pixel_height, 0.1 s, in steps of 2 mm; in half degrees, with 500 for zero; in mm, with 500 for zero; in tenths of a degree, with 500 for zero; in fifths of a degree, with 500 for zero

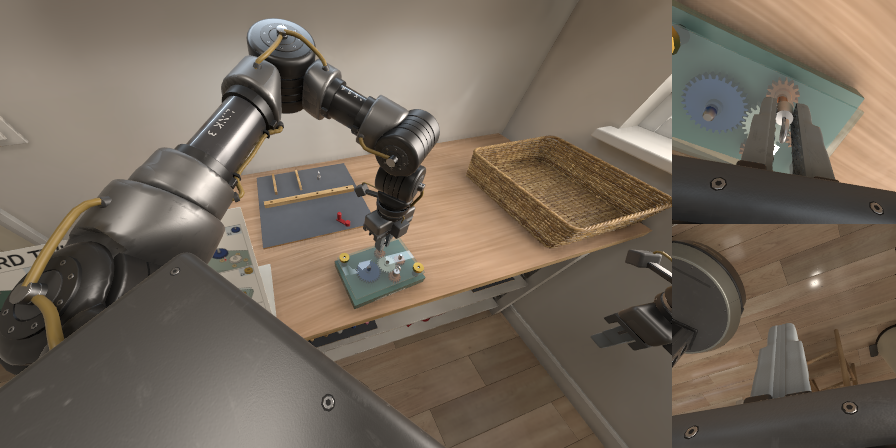R 472 430 106, 0 100 0, 99 0 17, 0. L 120 470 343, 0 100 0, 83 0 56, 14. Base. Head 33 49. Camera 1390, 0 75 66, 100 0 0

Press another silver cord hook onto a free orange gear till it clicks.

R604339480 L381245455500500500493 B500500500
